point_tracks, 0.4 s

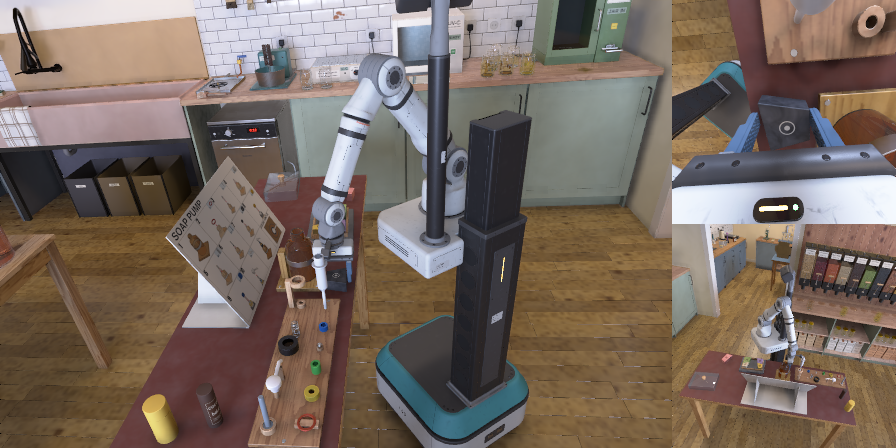R 2 156 1330, 10 85 51, -99 4 12, 65. Base. Camera 850, -9 -85 -51
0: (331.6, 242.2, 1.269)
1: (350.2, 276.1, 1.325)
2: (321.3, 276.7, 1.336)
base: (0.000, 0.000, 0.000)

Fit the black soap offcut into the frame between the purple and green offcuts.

0: (331.9, 240.7, 1.266)
1: (348.6, 274.8, 1.323)
2: (323.5, 275.3, 1.332)
base: (0.000, 0.000, 0.001)
